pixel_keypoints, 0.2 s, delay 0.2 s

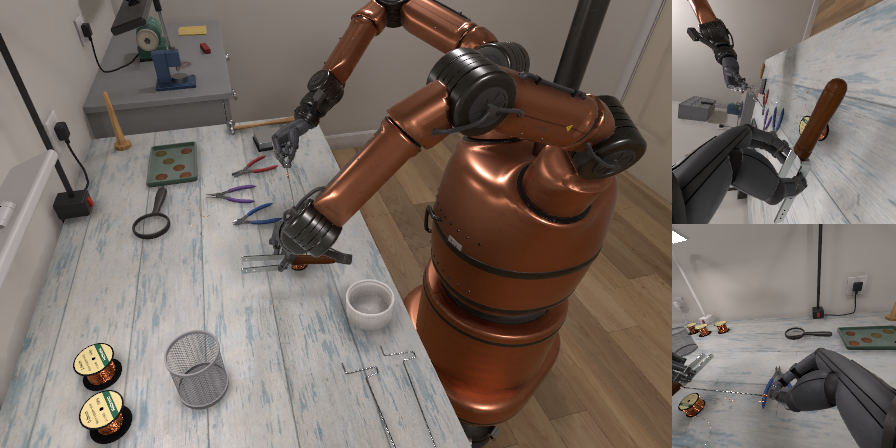R -114 -142 1055, 9 97 -24, -99 10 5, 0, tips 13 36 104, 15 44 105, 5 37 55, -8 35 49. L -108 69 893, -37 71 60, 13 68 -72, 26, tips 13 -19 104, 20 -58 105, 5 -58 105, -9 -36 47. Camera 683, 0 -77 -64

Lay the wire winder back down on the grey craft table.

R449338497459407498450408497t501504498i500496499m500500500r500500500 L459505531442577533441561521t501483496i499508498m500508497r500500500
